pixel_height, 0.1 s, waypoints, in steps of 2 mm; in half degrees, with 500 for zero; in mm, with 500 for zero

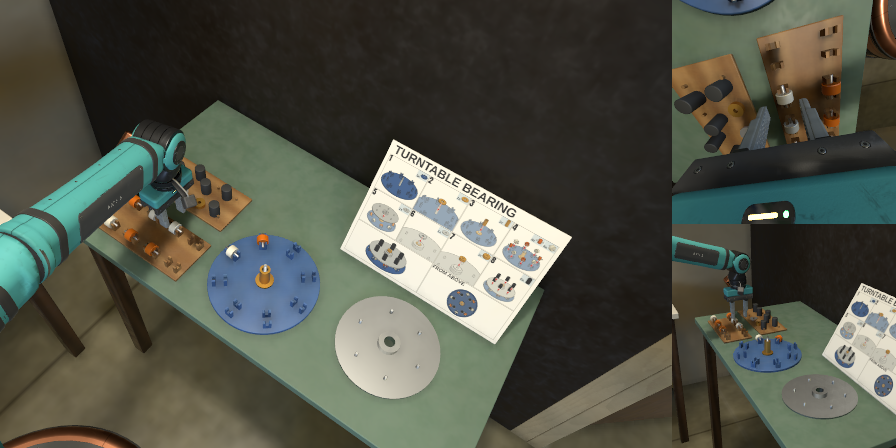R -238 972 691, 0 100 0, -53 0 -85, 43. Camera 1847, 11 81 58, 99 -14 0

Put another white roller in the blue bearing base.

R172215435500500501500
